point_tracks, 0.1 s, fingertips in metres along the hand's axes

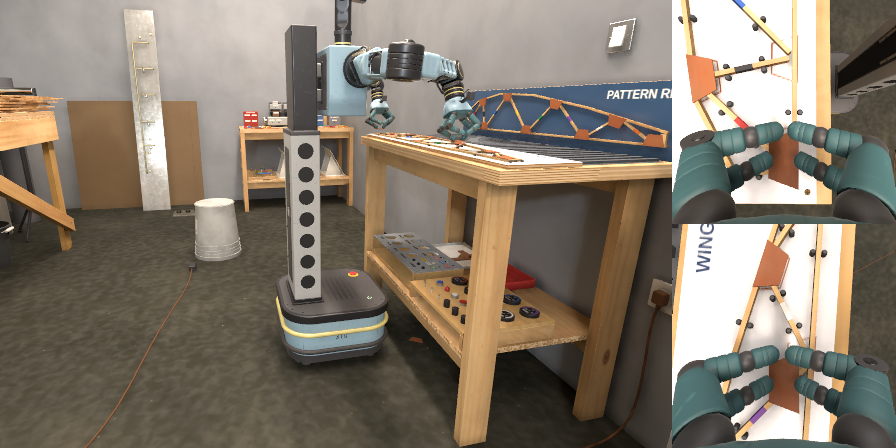R 389 -254 1266, 14 98 -12, -95 10 -31, 4, tips 19 -11 106, 19 9 105, -19 18 109, -19 -18 110. L 209 -437 1889, 10 98 -14, -97 7 -23, 2, tips 19 10 106, 19 -8 105, -19 -18 110, -19 18 110. Base. Camera 998, 0 -96 -28
0: (454.8, 103.2, 1.281)
1: (465.1, 140.1, 1.270)
2: (458.4, 140.4, 1.263)
3 thumb: (0.019, -0.011, 0.106)
4 index: (0.019, 0.009, 0.105)
5 middle: (-0.019, 0.018, 0.109)
6 ring: (-0.019, -0.018, 0.110)
10: (377.6, 102.9, 1.906)
11: (378.2, 127.7, 1.886)
12: (382.9, 127.6, 1.891)
13 thumb: (0.019, 0.010, 0.106)
14 index: (0.019, -0.008, 0.105)
15 middle: (-0.019, -0.018, 0.110)
16 ring: (-0.019, 0.018, 0.110)
base: (0.000, 0.000, 0.000)

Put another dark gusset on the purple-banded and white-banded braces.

0: (453.3, 104.1, 1.263)
1: (462.5, 141.5, 1.248)
2: (455.5, 141.6, 1.243)
3 thumb: (0.019, -0.012, 0.107)
5 middle: (-0.019, 0.010, 0.105)
6 ring: (-0.019, -0.010, 0.105)
15 middle: (-0.019, -0.009, 0.105)
16 ring: (-0.019, 0.009, 0.105)
